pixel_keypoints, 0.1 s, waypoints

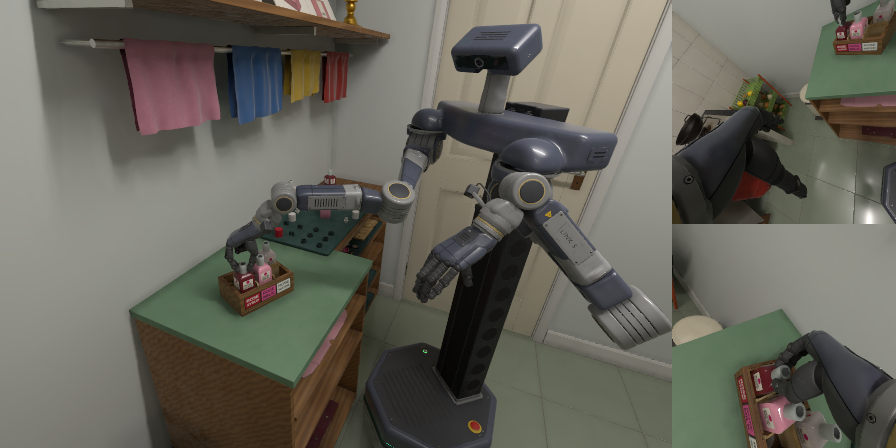R -262 119 940, -6 90 43, -100 -5 -4, 14, tips 16 30 124, 24 60 126, 6 60 125, -10 43 56, -22 42 51. L 222 127 689, -4 89 45, 96 -9 26, 96, tips 15 12 123, 21 -106 124, 4 -106 125, -13 -107 122, -28 -104 102. Base. Camera 678, 4 -89 -45

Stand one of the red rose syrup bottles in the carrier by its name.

R404505499410561499403561500t502517495i499490497m500492496r500499501l501499501 L617514501630583501581596501 B500500500
